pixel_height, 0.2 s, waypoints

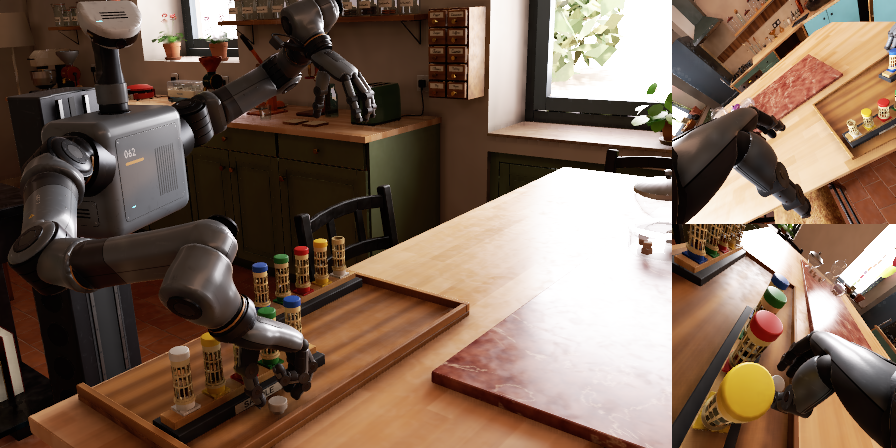R -106 505 844, 0 100 1, 84 0 54, 34, tips 17 22 124, 26 72 124, 6 72 125, -13 40 67. L -3 215 1461, 0 100 0, -80 0 59, 96, tips 17 13 122, 29 -106 123, 6 -107 125, -18 -107 121. Camera 549, -1 30 95, 100 4 0

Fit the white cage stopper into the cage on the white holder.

R275397031500500500492t500506500i500496500m500495500r500500500 L338113334
